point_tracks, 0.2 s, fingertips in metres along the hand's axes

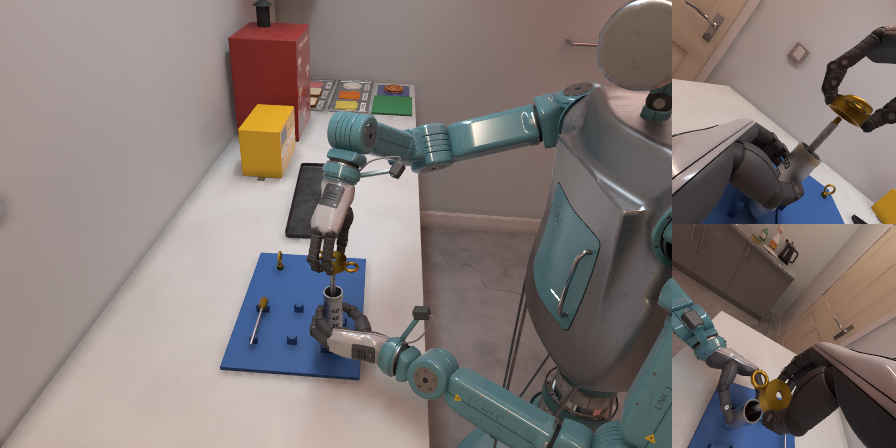R -6 63 853, 0 83 55, -45 49 -75, 37, tips 15 17 124, 21 70 125, 4 69 125. L -5 163 917, -33 -42 85, 95 -17 28, 29, tips 15 -23 124, 22 -67 125, 4 -68 125. Base. Camera 728, 1 -84 -54
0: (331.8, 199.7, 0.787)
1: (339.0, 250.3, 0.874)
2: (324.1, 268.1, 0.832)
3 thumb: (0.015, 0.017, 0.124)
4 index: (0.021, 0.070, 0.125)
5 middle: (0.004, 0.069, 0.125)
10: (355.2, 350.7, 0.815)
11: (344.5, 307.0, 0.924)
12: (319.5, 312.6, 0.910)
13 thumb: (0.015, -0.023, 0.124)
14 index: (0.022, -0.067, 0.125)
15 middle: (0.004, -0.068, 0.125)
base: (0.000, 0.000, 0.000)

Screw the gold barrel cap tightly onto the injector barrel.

0: (330.0, 203.4, 0.794)
1: (336.2, 256.0, 0.875)
2: (325.1, 269.1, 0.843)
3 thumb: (0.016, 0.038, 0.120)
4 index: (0.020, 0.056, 0.121)
5 middle: (0.004, 0.062, 0.123)
10: (355.0, 351.7, 0.816)
11: (340.6, 309.0, 0.923)
12: (323.2, 313.0, 0.913)
13 thumb: (0.013, -0.045, 0.118)
14 index: (0.020, -0.054, 0.121)
15 middle: (0.004, -0.060, 0.122)
